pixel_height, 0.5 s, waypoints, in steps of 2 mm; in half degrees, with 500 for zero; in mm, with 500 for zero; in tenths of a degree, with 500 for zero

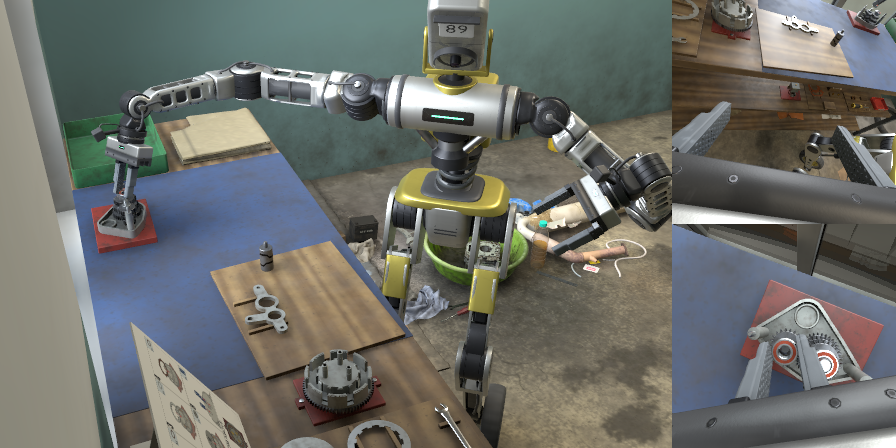R -526 890 1588, -22 93 -31, -82 0 58, 27. L 404 794 1244, -82 57 1, -10 -16 98, 110. Base. Camera 1864, -1 53 85, 100 2 0

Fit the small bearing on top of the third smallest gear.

R124195480500500500473 L549227535 B500500500
